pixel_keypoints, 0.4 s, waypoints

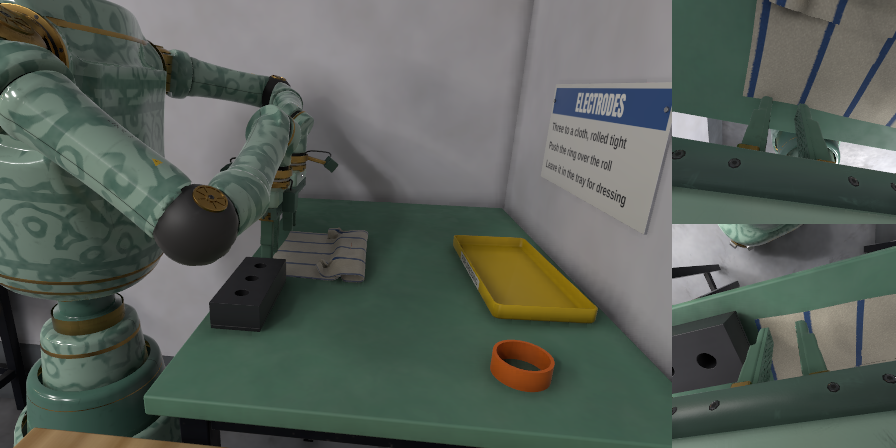R -121 45 804, -8 95 31, 12 -30 95, 26. L -102 -3 966, -6 95 30, -11 30 -95, 26. Base. Camera 1184, 3 -95 -30

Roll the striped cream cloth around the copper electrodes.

R432458510427558510433545509 L451431508448515508452506508 B500500500
